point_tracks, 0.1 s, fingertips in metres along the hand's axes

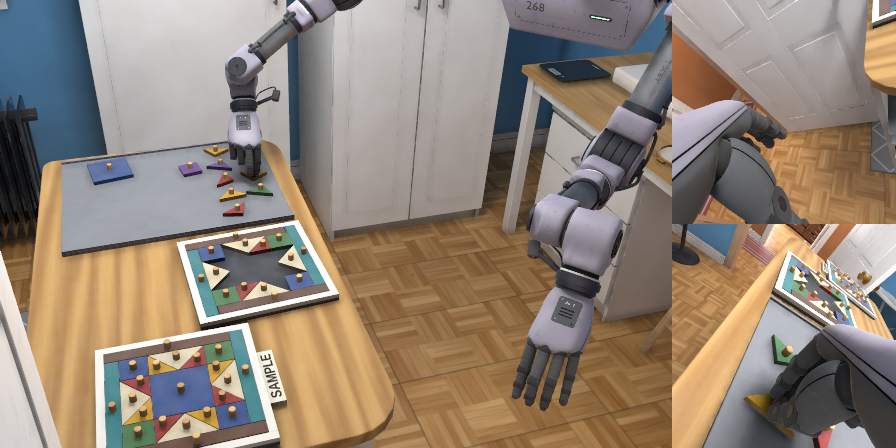R -200 -135 1729, -2 82 57, 14 56 -82, 5, tips 15 37 125, 21 56 126, 5 58 126, -11 40 64, -27 38 58. L 309 224 1086, -1 83 56, 54 -47 70, 96, tips 15 12 123, 26 -105 124, 5 -106 125, -16 -106 122, -40 -102 103. Base. Camera 894, 1 -83 -56
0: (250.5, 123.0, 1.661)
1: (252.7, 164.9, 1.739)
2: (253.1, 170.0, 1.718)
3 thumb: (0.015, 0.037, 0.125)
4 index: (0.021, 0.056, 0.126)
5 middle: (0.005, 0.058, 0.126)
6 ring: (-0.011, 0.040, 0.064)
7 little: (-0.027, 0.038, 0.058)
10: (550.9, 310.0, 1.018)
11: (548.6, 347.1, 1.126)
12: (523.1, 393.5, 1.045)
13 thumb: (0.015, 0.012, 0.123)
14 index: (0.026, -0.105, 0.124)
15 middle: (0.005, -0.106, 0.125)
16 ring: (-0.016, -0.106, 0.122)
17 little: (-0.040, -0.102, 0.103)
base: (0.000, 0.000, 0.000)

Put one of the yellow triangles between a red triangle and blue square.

0: (250.5, 123.0, 1.661)
1: (252.7, 165.4, 1.737)
2: (253.1, 169.5, 1.720)
3 thumb: (0.016, 0.042, 0.123)
4 index: (0.021, 0.053, 0.125)
5 middle: (0.005, 0.056, 0.125)
6 ring: (-0.011, 0.040, 0.062)
7 little: (-0.027, 0.039, 0.055)
10: (550.9, 310.0, 1.018)
11: (548.7, 347.1, 1.126)
12: (523.1, 393.5, 1.045)
